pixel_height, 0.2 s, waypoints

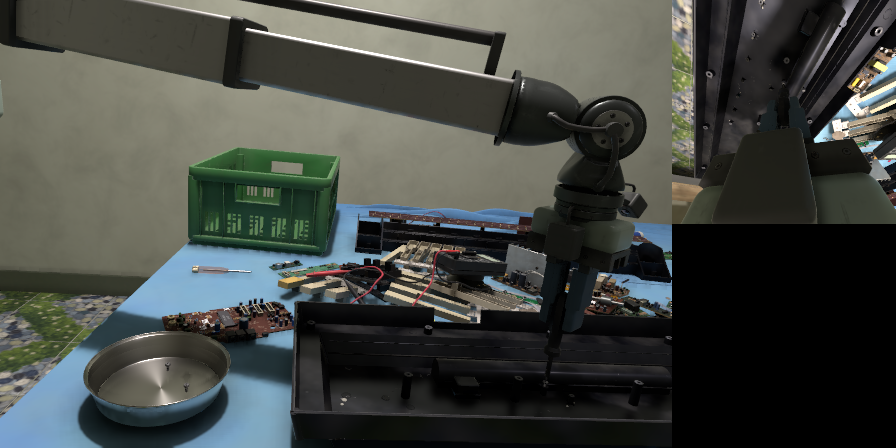R 287 232 532, -1 100 0, -63 0 78, 18. Camera 342, 2 26 97, 100 -8 0

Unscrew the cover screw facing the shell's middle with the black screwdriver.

R559317105500442500492
